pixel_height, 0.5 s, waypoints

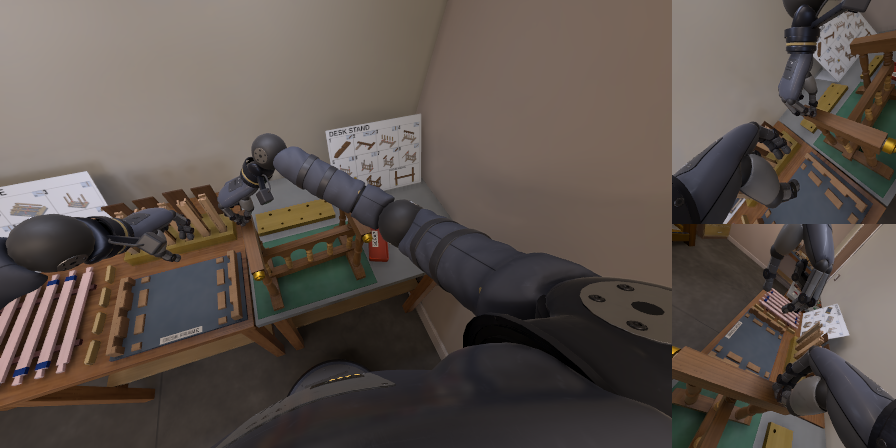R -245 524 381, -3 100 0, -98 -3 -20, 0, tips 15 43 123, 23 50 125, 6 49 125, -10 40 63, -21 40 56. L -336 460 266, 0 100 2, -5 2 -100, 38, tips 15 -20 124, 24 -73 125, 7 -73 125, -10 -40 66, -21 -39 59. Base. Head -18 55. Camera 809, 0 82 57, 100 0 0

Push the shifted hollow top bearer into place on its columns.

R245221273500500500501t500501499i500499500m500499500r499501497l500500497 L180244349500500500499t500500500i500500500m500500500r500500500l499500500 B500500500 E501500
